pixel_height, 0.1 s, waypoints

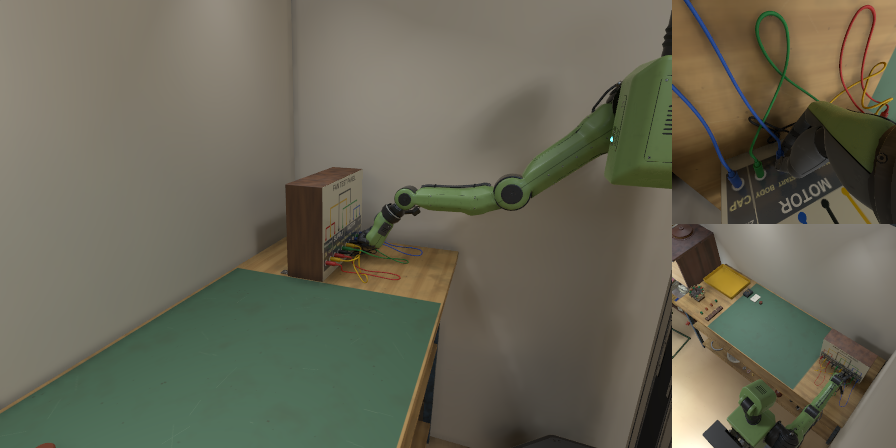R 85 426 1265, -60 37 71, -22 77 -59, 0, tips 13 37 124, 16 56 126, 7 45 63, -10 43 56. Base. Camera 478, 0 28 96, 100 -1 0

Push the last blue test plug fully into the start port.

R358238055500500500501t506530486i505471485m500500500r500500501 B500500500
